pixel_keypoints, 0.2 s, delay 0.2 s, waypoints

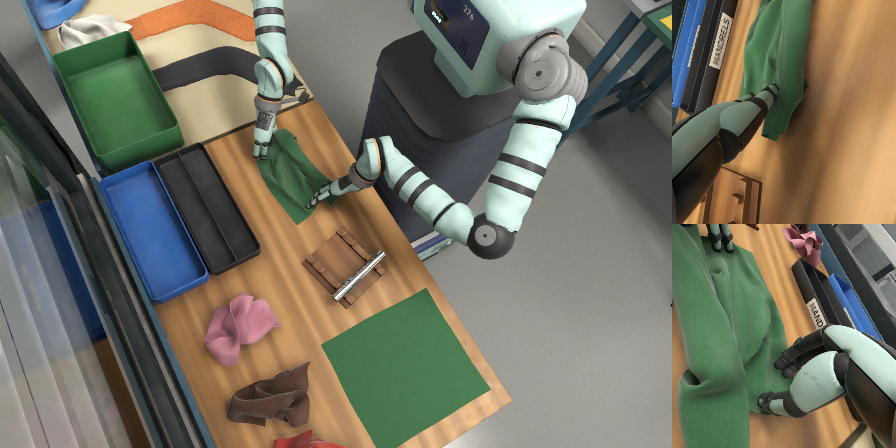R -176 -189 1303, -8 41 91, -32 85 -42, 29, tips 13 18 105, 18 61 106, 4 59 106. L 26 -50 1264, 16 54 83, 99 -12 -12, 26, tips 47 -87 63, 22 -120 81, 4 -131 83. Base. Camera 1938, 8 -40 -91

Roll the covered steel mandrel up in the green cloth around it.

R426349502432376503424403500t498501500i500502500m500501501 L502428502517471502504474501t498500501i500500501m498508509 B500500500
